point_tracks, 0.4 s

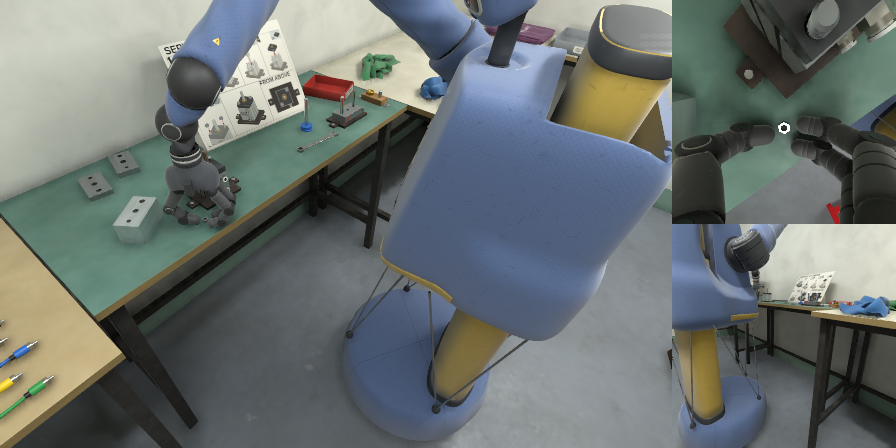R -317 -5 881, -5 72 69, 99 -5 12, 21, tips 0 -22 159, 15 23 160, -15 19 160. Base. Camera 1420, 4 -72 -69
0: (193.1, 181.3, 0.797)
1: (195.5, 221.3, 0.878)
2: (213.0, 220.4, 0.883)
3: (0.000, -0.022, 0.159)
4: (0.015, 0.023, 0.160)
5: (-0.015, 0.019, 0.160)
base: (0.000, 0.000, 0.000)

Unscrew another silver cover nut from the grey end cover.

0: (191.5, 175.6, 0.787)
1: (193.6, 216.6, 0.868)
2: (212.4, 215.7, 0.873)
3: (0.000, -0.024, 0.159)
4: (0.015, 0.022, 0.161)
5: (-0.015, 0.022, 0.160)
